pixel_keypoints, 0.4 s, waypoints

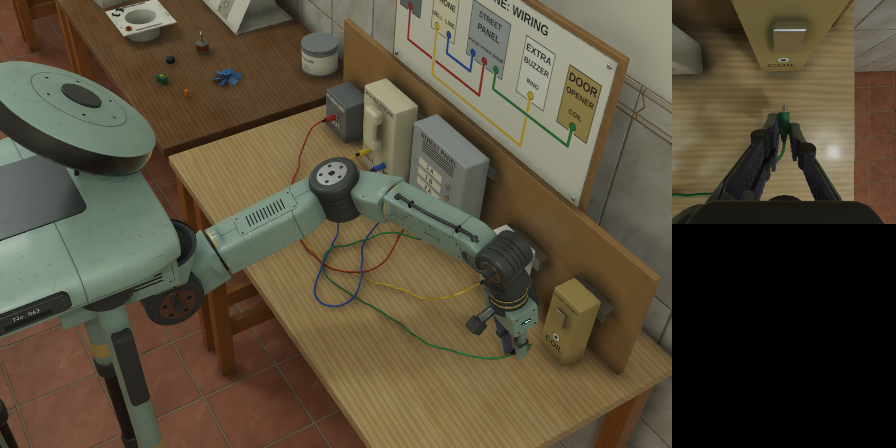R 325 220 1464, 24 67 70, 46 56 -69, 13. Base. Camera 1236, 1 -73 -68

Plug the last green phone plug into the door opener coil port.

R690618514692670511699681517 B500500500
